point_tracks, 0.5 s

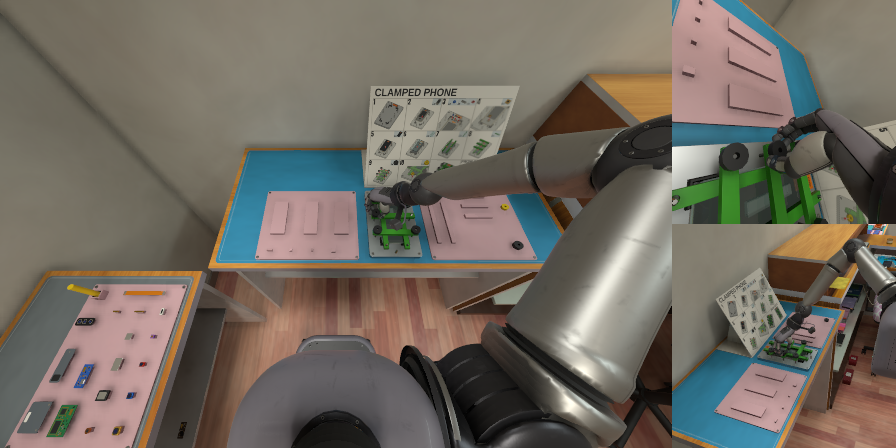R 115 -33 657, 0 53 85, -70 -61 37, 17, tips 10 23 104, 20 51 105, 5 54 105, -9 36 47. Base. Head 0 59. Camera 602, 0 -52 -86
0: (381.6, 184.3, 0.555)
1: (379.1, 215.6, 0.650)
2: (369.4, 208.1, 0.664)
3: (0.010, 0.023, 0.104)
4: (0.020, 0.051, 0.105)
5: (0.005, 0.054, 0.105)
6: (-0.009, 0.036, 0.047)
base: (0.000, 0.000, 0.000)
head: (0.002, 1.029)

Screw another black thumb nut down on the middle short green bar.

0: (382.6, 183.8, 0.554)
1: (374.3, 214.0, 0.652)
2: (376.2, 208.1, 0.662)
3: (0.013, 0.036, 0.101)
4: (0.019, 0.048, 0.104)
5: (0.005, 0.049, 0.103)
6: (-0.009, 0.036, 0.046)
